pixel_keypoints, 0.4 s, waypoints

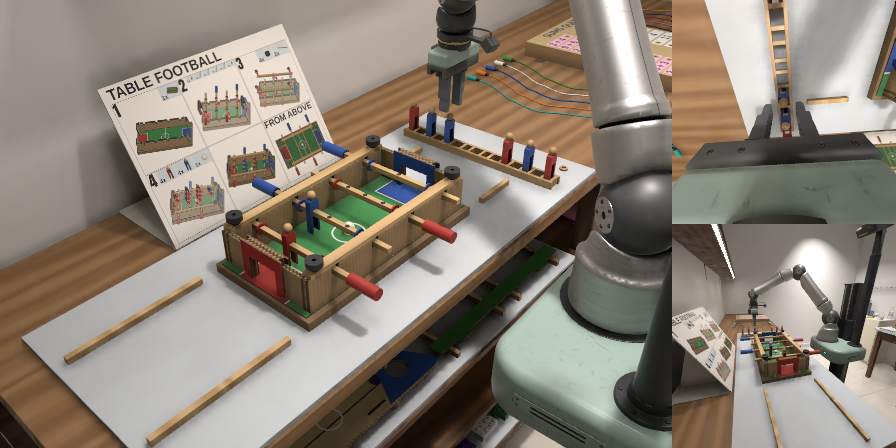R 235 -250 1407, 4 82 57, -69 43 -58, 33. Base. Camera 715, -4 -82 -57

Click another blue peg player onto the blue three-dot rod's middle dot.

R615266519 B500500500
